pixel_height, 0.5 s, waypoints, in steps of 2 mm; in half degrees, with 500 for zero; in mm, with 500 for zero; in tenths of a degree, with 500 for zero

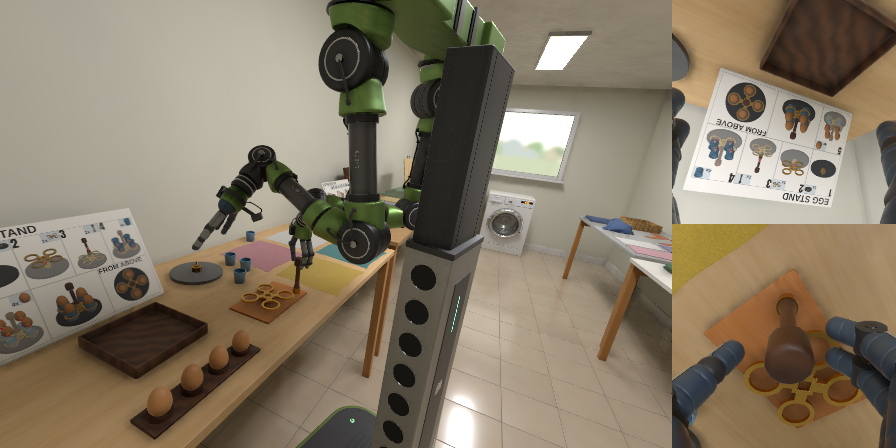R -84 430 1049, 0 100 0, 59 0 -81, 56, tips 0 -36 145, 12 36 147, -12 36 147. L -300 282 799, -50 87 2, -4 0 -100, 126, tips 0 75 145, 12 -74 147, -12 -74 147. Base. Camera 1381, 3 26 97, 99 -11 0

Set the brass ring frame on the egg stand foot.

R298259477500500500491t500505500i500494500m500494500 L210234549
